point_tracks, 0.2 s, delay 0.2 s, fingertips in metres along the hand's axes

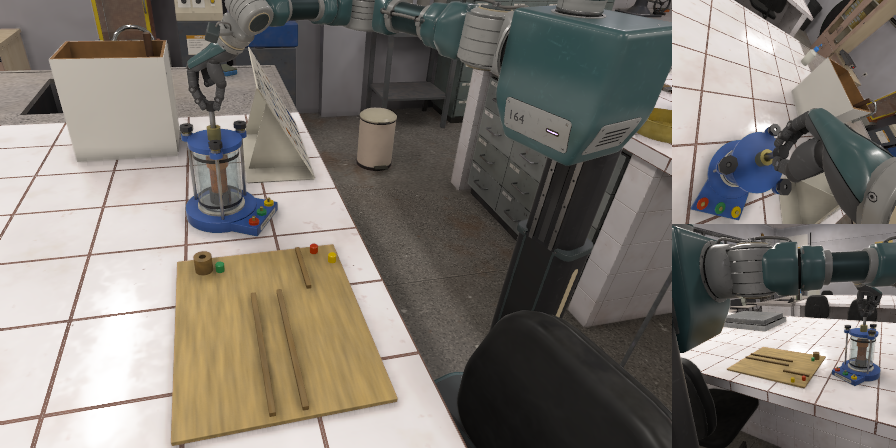R -272 -260 1031, -3 83 55, -93 -22 29, 13, tips 15 31 124, 24 57 125, 6 60 125, -10 43 56, -22 41 51. Base. Camera 644, 4 -83 -55
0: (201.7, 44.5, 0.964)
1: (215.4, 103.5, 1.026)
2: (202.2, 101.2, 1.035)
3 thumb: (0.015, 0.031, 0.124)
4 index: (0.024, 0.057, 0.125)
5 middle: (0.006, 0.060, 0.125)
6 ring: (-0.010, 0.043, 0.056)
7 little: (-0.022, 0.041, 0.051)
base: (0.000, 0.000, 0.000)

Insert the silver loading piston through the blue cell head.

0: (201.9, 49.4, 0.970)
1: (213.0, 107.4, 1.033)
2: (204.9, 105.9, 1.039)
3 thumb: (0.015, 0.046, 0.119)
4 index: (0.022, 0.050, 0.122)
5 middle: (0.005, 0.052, 0.122)
7 little: (-0.021, 0.041, 0.051)
